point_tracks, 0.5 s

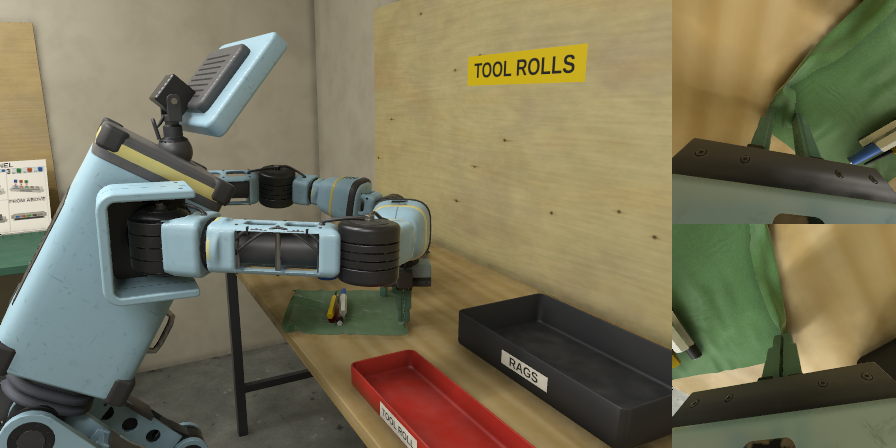R 147 197 1167, 3 97 24, 100 -1 -7, 2. L 136 167 1352, 2 97 23, -88 13 -47, 26. Base. Camera 501, -2 -97 -24
0: (402.9, 261.1, 1.138)
1: (397.7, 313.7, 1.168)
2: (407.8, 313.8, 1.166)
10: (389.2, 243.4, 1.324)
11: (381.2, 291.1, 1.342)
12: (396.4, 287.7, 1.363)
base: (0.000, 0.000, 0.000)

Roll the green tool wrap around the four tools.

0: (402.8, 261.1, 1.138)
1: (397.9, 313.7, 1.168)
2: (407.5, 313.7, 1.166)
10: (389.1, 243.9, 1.325)
11: (382.0, 291.3, 1.343)
12: (395.5, 288.3, 1.362)
